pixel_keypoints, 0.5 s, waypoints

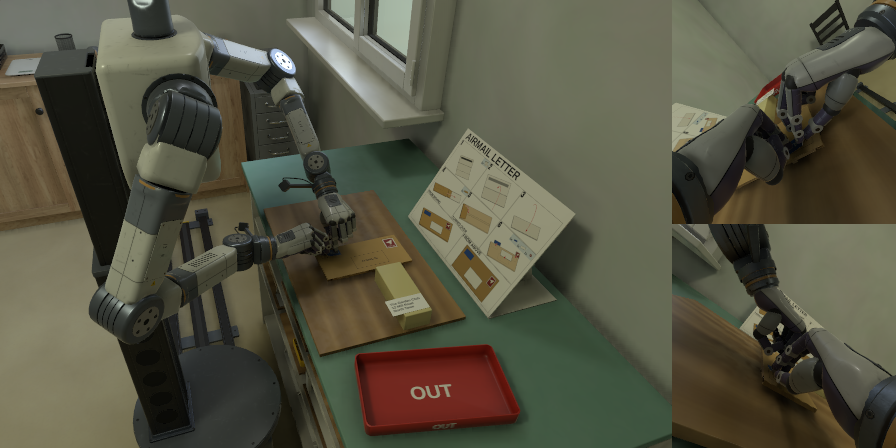R -34 64 1268, 67 42 61, 66 -71 -24, 0, tips 15 39 124, 24 50 125, 6 51 125, -10 42 56, -22 41 51. L 0 61 1285, 13 95 28, -38 -22 90, 0, tips 21 -44 80, 18 -48 125, 7 -44 74, -10 -40 66, -23 -38 59. Base. Camera 854, 2 -80 -60

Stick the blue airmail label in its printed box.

R452507500t500508498i499496498m499496498r500500500l500500500 L492470503t500500500i500500500m500500500r500500500l500500500 B500500500
